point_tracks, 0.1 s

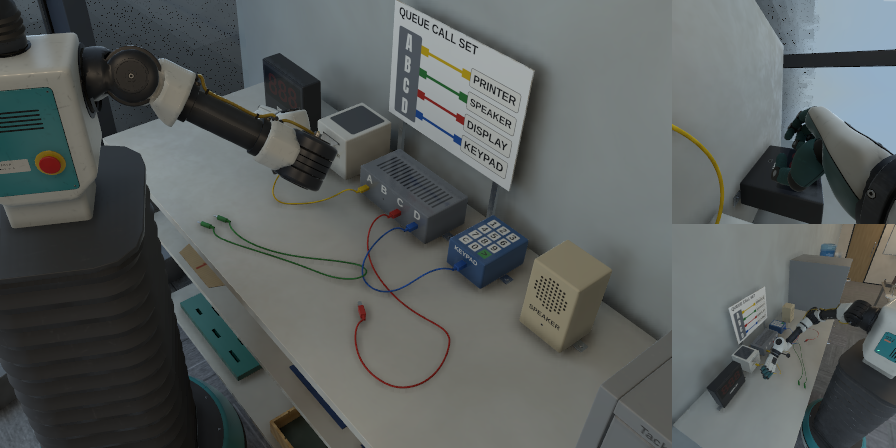R -165 -229 1812, 18 4 98, -94 -27 18, 13, tips 17 27 106, 17 67 107, 6 44 74, -10 41 66, -21 39 59. Base. Camera 1119, 0 -76 -65
0: (256.8, 125.3, 1.694)
1: (276.2, 135.1, 1.809)
2: (264.3, 132.0, 1.815)
3: (0.017, 0.027, 0.106)
4: (0.017, 0.067, 0.107)
5: (0.006, 0.044, 0.074)
6: (-0.010, 0.041, 0.066)
7: (-0.021, 0.039, 0.059)
base: (0.000, 0.000, 0.000)

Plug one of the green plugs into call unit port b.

0: (258.5, 128.0, 1.698)
1: (278.2, 143.6, 1.810)
2: (267.7, 137.7, 1.819)
3: (0.016, 0.026, 0.107)
4: (0.018, 0.067, 0.107)
6: (-0.010, 0.040, 0.065)
7: (-0.021, 0.039, 0.060)
